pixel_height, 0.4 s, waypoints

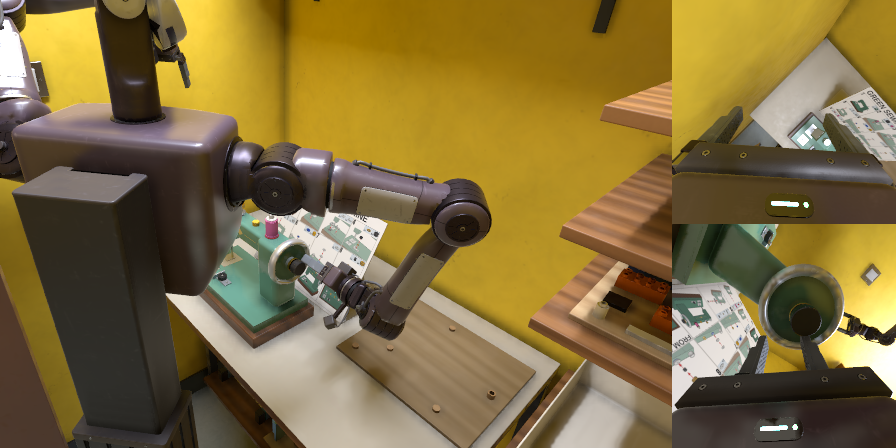R -24 619 914, -69 -1 73, -48 -74 -47, 43. L -454 269 1258, 5 92 38, 99 0 -11, 110. Base. Camera 822, 3 48 88, 100 -6 0

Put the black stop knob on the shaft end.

R310273173500500499499 L165080554500500500500 B500500500
